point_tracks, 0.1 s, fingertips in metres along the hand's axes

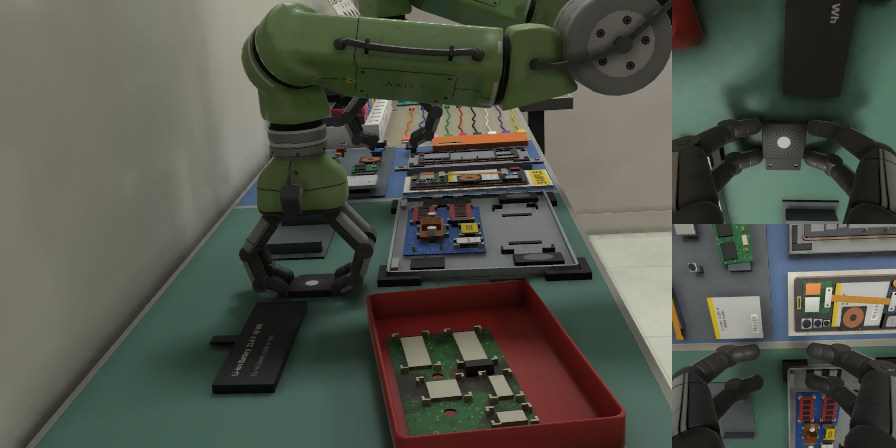R 84 -110 1206, 8 95 29, 99 -5 -14, 45, tips 19 -31 131, 18 30 131, -18 30 130, -18 -30 130. L -25 71 897, 8 95 29, -99 4 14, 44, tips 18 30 131, 18 -30 131, -18 -30 131, -18 30 131. Base. Camera 324, -8 -95 -29
0: (388.0, 62.2, 1.172)
1: (370.9, 147.7, 1.211)
2: (416.2, 145.1, 1.202)
3 thumb: (0.019, -0.031, 0.131)
4 index: (0.018, 0.030, 0.131)
5 middle: (-0.018, 0.030, 0.130)
6 ring: (-0.018, -0.030, 0.130)
10: (301.1, 180.3, 0.862)
11: (282.2, 290.0, 0.901)
12: (341.4, 288.0, 0.892)
13 thumb: (0.018, 0.030, 0.131)
14 index: (0.018, -0.030, 0.131)
15 middle: (-0.018, -0.030, 0.131)
16 ring: (-0.018, 0.030, 0.131)
base: (0.000, 0.000, 0.000)

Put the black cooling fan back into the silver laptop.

0: (385.7, 60.7, 1.191)
1: (368.8, 144.9, 1.230)
2: (413.5, 142.3, 1.221)
4 index: (0.018, 0.031, 0.131)
6 ring: (-0.018, -0.031, 0.130)
10: (300.9, 180.1, 0.863)
11: (282.7, 289.7, 0.902)
12: (340.6, 287.7, 0.893)
13 thumb: (0.018, 0.032, 0.132)
14 index: (0.018, -0.028, 0.131)
15 middle: (-0.018, -0.028, 0.131)
16 ring: (-0.018, 0.028, 0.130)
